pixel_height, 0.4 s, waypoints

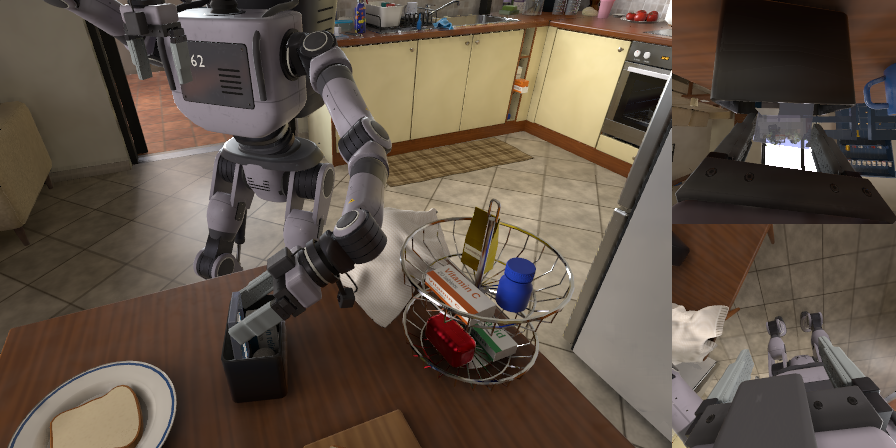R -345 191 841, 0 100 0, -91 0 41, 94. L -147 443 432, -83 52 -20, 14 -15 -98, 74. Camera 568, -1 55 83, 100 2 0

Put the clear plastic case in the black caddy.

R163073377 L244320111500500500515
